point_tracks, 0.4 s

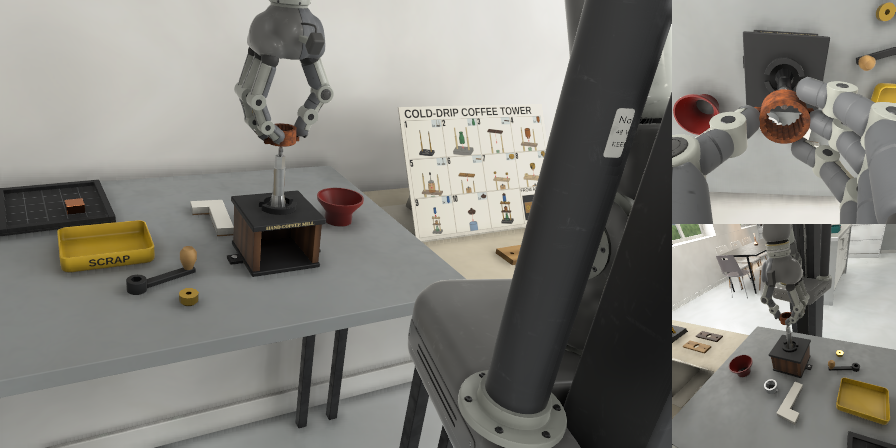R -83 -157 910, -9 90 43, -90 11 -42, 40, tips 0 -32 176, 30 19 176, 0 31 179, -30 19 177. Camera 491, 9 -90 -43
0: (286.1, 43.5, 0.859)
1: (299.4, 122.1, 0.923)
2: (263.3, 123.4, 0.897)
3: (0.000, -0.032, 0.176)
4: (0.030, 0.019, 0.176)
5: (0.000, 0.031, 0.179)
6: (-0.030, 0.019, 0.177)

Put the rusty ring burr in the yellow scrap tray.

0: (284.3, 41.0, 0.857)
1: (293.4, 120.1, 0.918)
2: (266.4, 121.1, 0.899)
3: (0.000, -0.022, 0.173)
4: (0.030, 0.018, 0.176)
5: (0.000, 0.018, 0.176)
6: (-0.030, 0.018, 0.177)
